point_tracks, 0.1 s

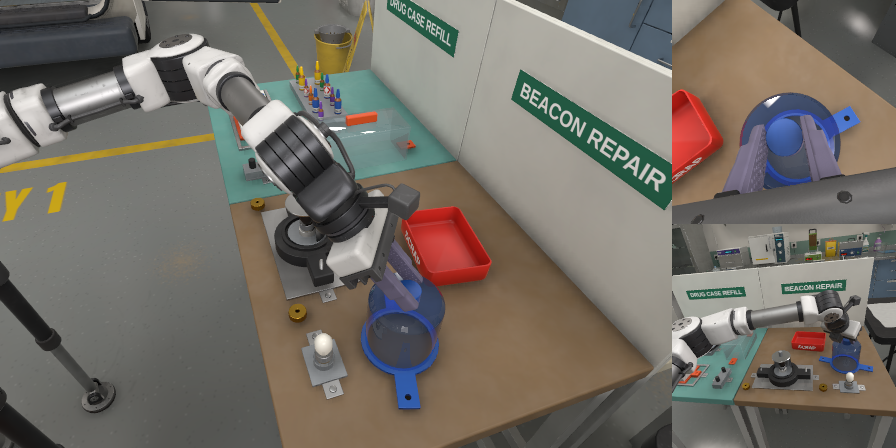R 92 82 529, 61 69 40, -27 65 -71, 31. Camera 1322, 1 -74 -68
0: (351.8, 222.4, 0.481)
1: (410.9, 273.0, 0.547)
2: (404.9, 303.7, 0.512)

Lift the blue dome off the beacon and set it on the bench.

0: (351.7, 225.5, 0.486)
1: (411.6, 269.0, 0.560)
2: (402.8, 313.6, 0.508)
